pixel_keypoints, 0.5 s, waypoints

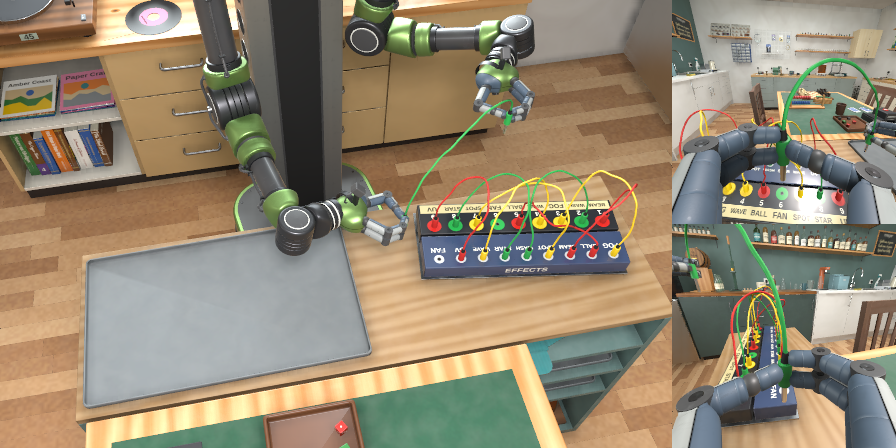R 146 -9 1350, 99 14 6, -7 75 -66, 4, tips 0 -10 126, 12 12 131, -12 11 131. L 357 -216 1371, 10 86 -50, -99 12 0, 4, tips 0 10 125, 12 -11 130, -12 -11 130. Base. Camera 1269, 0 -59 -81

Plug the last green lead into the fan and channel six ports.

R548508533604515532604525535t500517488i500483489m500483489 L651320545659385549667383549t500484488i500516490m500515491 B500500500
